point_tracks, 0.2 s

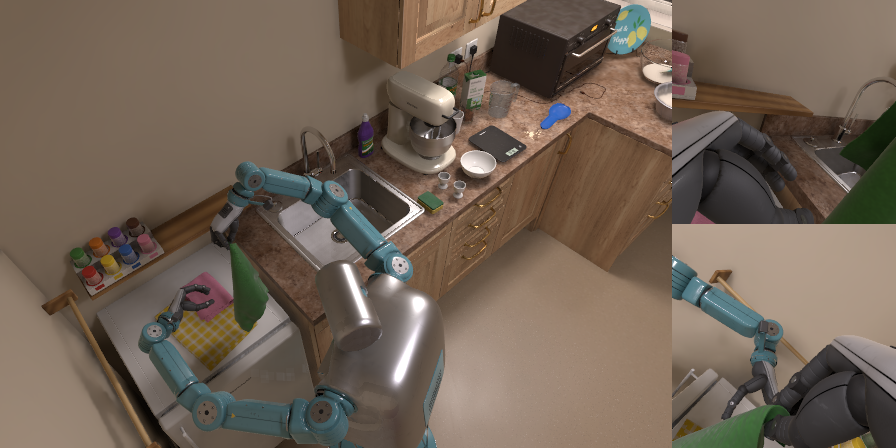R -322 61 1419, -6 74 67, -74 41 -53, 0, tips 13 40 124, 21 47 125, 5 48 126. L -406 230 1525, 80 -5 60, 46 69 -56, 29, tips 15 -25 124, 21 -69 125, 4 -69 125. Base. Camera 2399, -6 -66 -75
0: (222.2, 213.0, 1.339)
1: (228.9, 242.3, 1.424)
2: (223.0, 245.2, 1.414)
3: (0.013, 0.040, 0.124)
4: (0.021, 0.047, 0.125)
5: (0.005, 0.048, 0.126)
10: (168.9, 301.0, 1.453)
11: (209.4, 301.5, 1.511)
12: (204.6, 289.6, 1.538)
13: (0.015, -0.025, 0.124)
14: (0.021, -0.069, 0.125)
15: (0.004, -0.069, 0.125)
base: (0.000, 0.000, 0.000)

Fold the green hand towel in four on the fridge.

0: (223.9, 214.7, 1.336)
1: (230.5, 244.0, 1.421)
2: (224.7, 247.0, 1.410)
3: (0.017, 0.061, 0.116)
4: (0.019, 0.034, 0.118)
5: (0.005, 0.040, 0.121)
10: (172.5, 296.8, 1.459)
11: (212.8, 296.7, 1.516)
12: (208.3, 285.1, 1.541)
